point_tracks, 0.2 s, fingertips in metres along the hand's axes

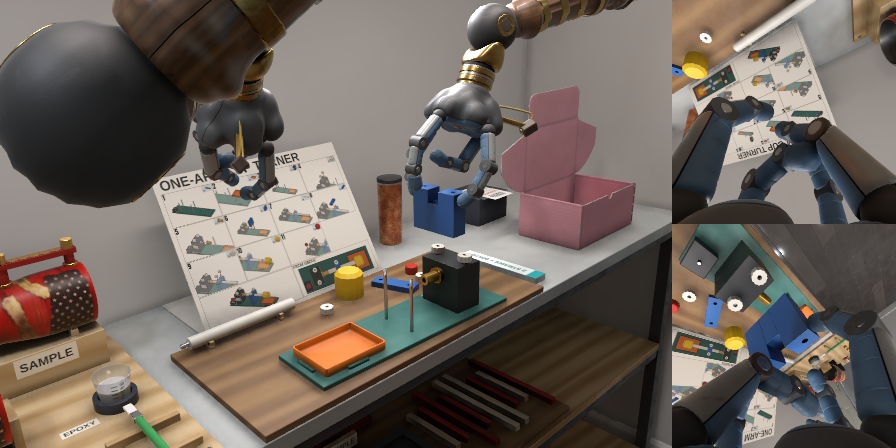R 174 -57 1006, -31 95 1, -71 -22 -67, 6, tips 0 35 122, 52 -1 181, 0 60 179, -52 -1 181. L -164 -71 946, -19 62 76, -60 53 -59, 0, tips 0 -2 173, 30 0 179, 0 25 113, -29 0 179. Base. Camera 515, -5 -95 -32
0: (460.9, 120.7, 1.005)
1: (443.2, 191.0, 1.015)
2: (434.1, 187.0, 0.998)
3 thumb: (0.000, 0.035, 0.122)
4 index: (0.052, -0.001, 0.181)
5 middle: (0.000, 0.060, 0.179)
6 ring: (-0.052, -0.001, 0.181)
10: (236.1, 120.6, 0.855)
11: (226.5, 181.1, 0.940)
12: (235.5, 174.9, 0.952)
13 thumb: (0.000, -0.002, 0.173)
14 index: (0.030, 0.000, 0.179)
15 middle: (0.000, 0.025, 0.113)
16 ring: (-0.029, 0.000, 0.179)
base: (0.000, 0.000, 0.000)

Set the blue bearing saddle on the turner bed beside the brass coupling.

0: (438.4, 125.9, 0.977)
1: (419.6, 198.0, 0.987)
2: (409.8, 193.9, 0.970)
4 index: (0.029, -0.001, 0.174)
5 middle: (0.000, 0.061, 0.179)
6 ring: (-0.030, -0.001, 0.174)
10: (235.8, 120.7, 0.855)
11: (226.3, 181.2, 0.940)
12: (235.3, 175.0, 0.952)
13 thumb: (0.000, -0.004, 0.172)
15 middle: (0.000, 0.026, 0.113)
